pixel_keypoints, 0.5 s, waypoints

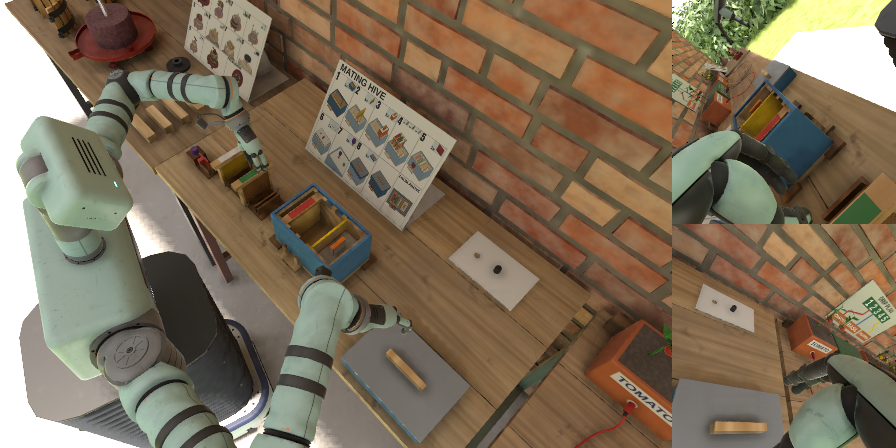R 79 197 838, 0 53 85, 100 -7 4, 81, tips 13 -10 103, 18 89 104, 3 90 105. L -215 -157 1168, 1 54 84, -69 -60 40, 23, tips 13 -22 105, 18 -57 106, 3 -57 105. Base. Camera 1071, 0 -53 -85

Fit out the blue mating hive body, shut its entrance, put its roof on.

R546617500514656500566650500 L406363524409404522418417522t500500501i500500500m500500500 B500500500
